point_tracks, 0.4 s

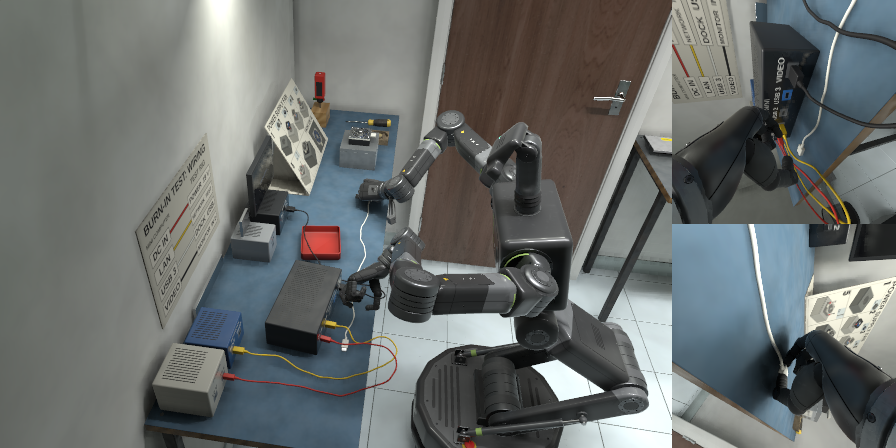R 124 -93 1911, 10 9 99, -99 -11 11, 4, tips 18 32 107, 18 60 108, 6 43 68, -9 40 61, -21 39 55. L 60 232 1405, -16 98 -15, 98 13 -15, 19, tips 17 -23 107, 17 -71 108, 7 -43 74, -10 -40 66, -22 -39 60. Base. Camera 1112, 2 -78 -62
0: (367.9, 192.5, 1.792)
1: (372.5, 197.7, 1.909)
2: (365.9, 197.0, 1.912)
3: (0.018, 0.032, 0.107)
4: (0.018, 0.060, 0.108)
5: (0.006, 0.043, 0.068)
6: (-0.009, 0.040, 0.061)
7: (-0.021, 0.039, 0.055)
10: (364.2, 265.4, 1.423)
11: (364.7, 311.0, 1.402)
12: (350.5, 308.7, 1.408)
13: (0.017, -0.023, 0.107)
14: (0.017, -0.071, 0.108)
15: (0.007, -0.043, 0.074)
16: (-0.010, -0.040, 0.066)
17: (-0.022, -0.039, 0.060)
base: (0.000, 0.000, 0.000)

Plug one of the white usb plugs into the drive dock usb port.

0: (375.4, 177.7, 1.786)
1: (379.6, 183.9, 1.903)
2: (374.1, 183.2, 1.906)
3: (0.018, 0.044, 0.101)
4: (0.021, 0.047, 0.101)
5: (0.006, 0.043, 0.064)
6: (-0.010, 0.041, 0.057)
7: (-0.021, 0.040, 0.052)
10: (364.0, 266.1, 1.426)
11: (364.5, 311.7, 1.406)
12: (350.1, 309.3, 1.412)
15: (0.007, -0.044, 0.073)
17: (-0.021, -0.039, 0.059)
